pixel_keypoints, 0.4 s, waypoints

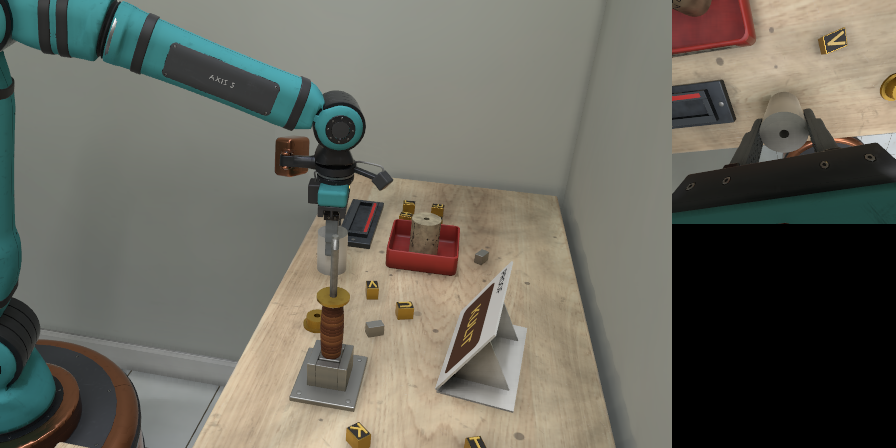R -5 30 1150, -3 89 46, -10 45 -89, 53. Camera 614, 3 -89 -46

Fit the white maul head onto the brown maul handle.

R499416492498497488495521496
